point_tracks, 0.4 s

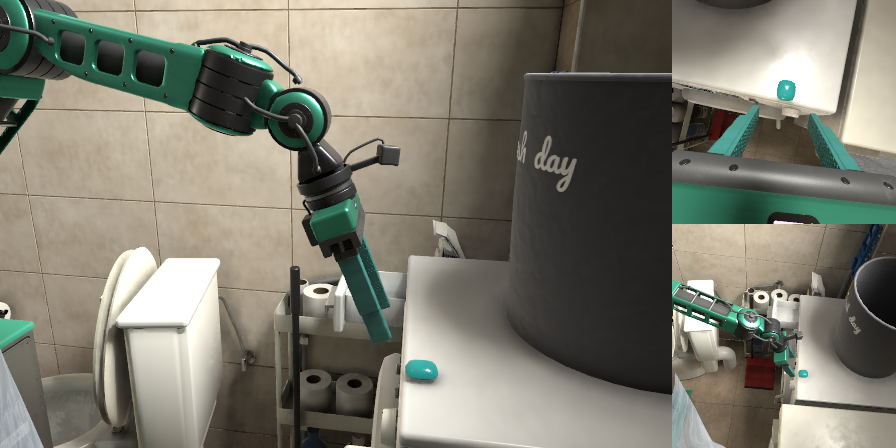R 57 120 647, 36 90 24, -9 29 -95, 77. Camera 1238, 1 -96 -29
0: (345.5, 232.8, 0.619)
1: (378.4, 298.4, 0.693)
2: (378.0, 332.6, 0.601)

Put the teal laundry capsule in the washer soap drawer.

0: (360.9, 242.8, 0.619)
1: (390.0, 307.8, 0.694)
2: (391.3, 343.5, 0.602)
